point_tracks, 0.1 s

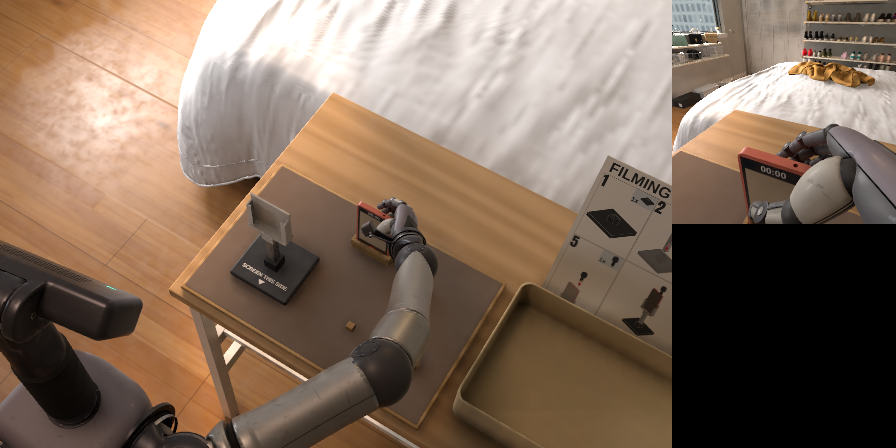R 72 -9 1625, -60 1 80, 56 -71 43, 43, tips 13 12 104, 18 67 105, 3 67 105, -10 68 102. Base. Camera 1513, 0 -53 -85
0: (418.9, 217.0, 1.529)
1: (365.0, 230.6, 1.611)
2: (383.6, 206.0, 1.638)
3: (0.013, 0.012, 0.104)
4: (0.018, 0.067, 0.105)
5: (0.003, 0.067, 0.105)
6: (-0.010, 0.068, 0.102)
base: (0.000, 0.000, 0.000)

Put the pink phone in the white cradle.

0: (418.9, 217.1, 1.529)
1: (366.4, 228.8, 1.613)
2: (382.2, 208.0, 1.636)
3: (0.013, 0.016, 0.104)
4: (0.018, 0.063, 0.105)
5: (0.003, 0.063, 0.105)
6: (-0.010, 0.064, 0.102)
